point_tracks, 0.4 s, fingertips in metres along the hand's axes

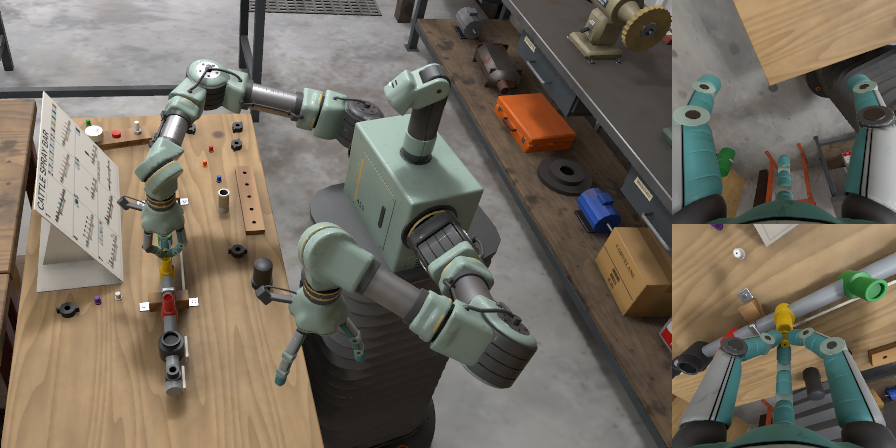R -387 59 1502, -13 70 70, 69 -45 57, 7, tips 0 -11 146, 11 6 146, -10 6 146. L -40 208 1125, -13 70 70, -39 -69 61, 142, tips 0 82 147, 71 -41 147, -71 -41 147. Base. Camera 2154, 13 -70 -70
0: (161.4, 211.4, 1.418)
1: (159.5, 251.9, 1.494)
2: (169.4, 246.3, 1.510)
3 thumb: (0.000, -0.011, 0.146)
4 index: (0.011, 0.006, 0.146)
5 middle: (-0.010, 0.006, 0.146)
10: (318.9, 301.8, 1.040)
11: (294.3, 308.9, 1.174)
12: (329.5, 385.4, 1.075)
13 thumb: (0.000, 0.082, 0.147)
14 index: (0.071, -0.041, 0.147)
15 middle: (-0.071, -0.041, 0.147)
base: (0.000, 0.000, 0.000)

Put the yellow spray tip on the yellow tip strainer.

0: (161.4, 213.7, 1.424)
1: (160.7, 253.2, 1.503)
2: (168.1, 249.1, 1.514)
3 thumb: (0.000, -0.004, 0.143)
4 index: (-0.001, 0.000, 0.140)
5 middle: (0.001, 0.000, 0.141)
10: (318.8, 302.0, 1.040)
11: (294.3, 309.0, 1.174)
12: (329.5, 385.6, 1.075)
